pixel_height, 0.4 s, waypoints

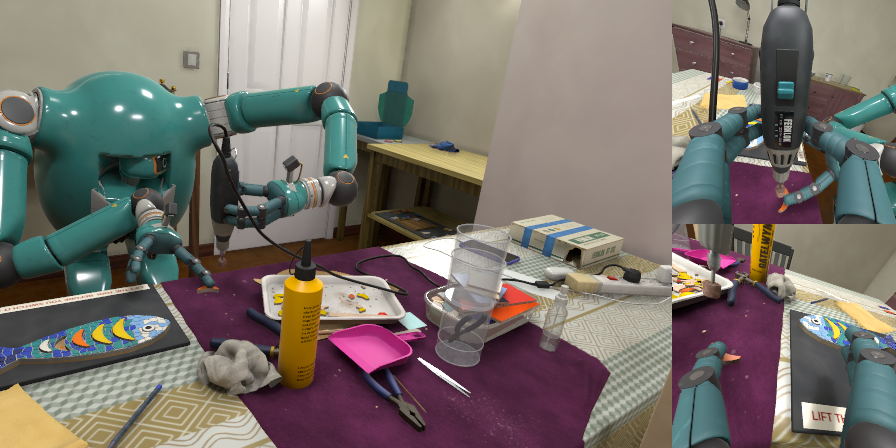R -262 407 805, 50 30 -81, -75 -32 -58, 126, tips 0 -75 146, 12 74 147, -12 74 147. L -164 258 802, -84 9 -53, -53 -21 82, 39, tips 0 28 145, 12 -29 147, -12 -28 146. Base. Camera 450, 3 32 95, 99 -11 0

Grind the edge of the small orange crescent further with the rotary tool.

R170262069498500505500t500497498i500500500m500499500 L235194203487467494485t500469486i500528491m500526491 B500500500
